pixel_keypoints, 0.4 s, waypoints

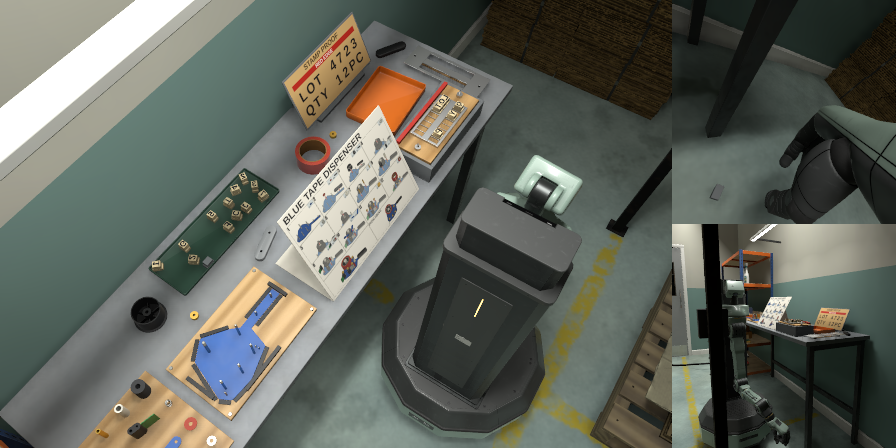R 665 -32 2391, 3 50 87, -8 -86 50, 21, tips 19 28 149, 20 84 150, 8 52 89, -13 48 80. Base. Camera 2296, -2 -50 -87

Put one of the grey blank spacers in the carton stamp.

R669471515664502513661486516t500500500i500500500m500500500r500500499 B500500500
